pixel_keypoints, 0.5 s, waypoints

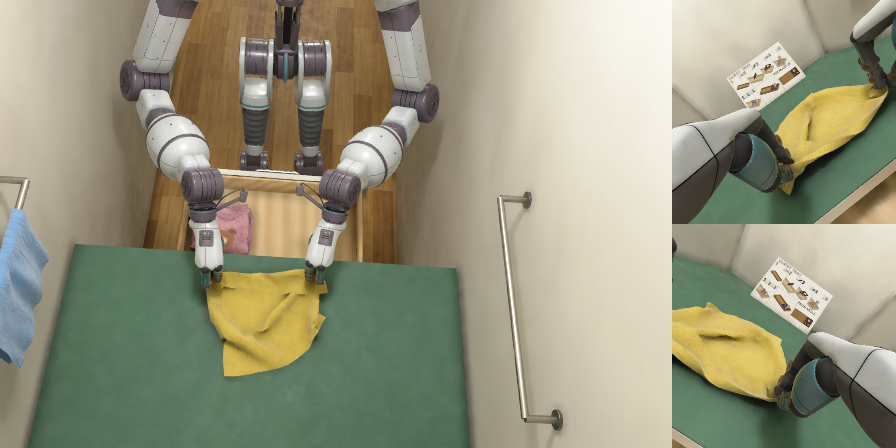R -314 137 1628, -9 64 76, 7 77 -63, 0, tips 16 45 153, 30 58 153, 6 66 156. L -59 132 1662, -15 63 76, 13 -75 65, 0, tips 22 -47 153, 32 -64 156, 5 -60 154. Base. Camera 2385, 11 -45 -88

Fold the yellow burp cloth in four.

R376536499379573500378582500t508530489i498486494m501489494 L483532500477567502476580499t502474490i497521491m501507496
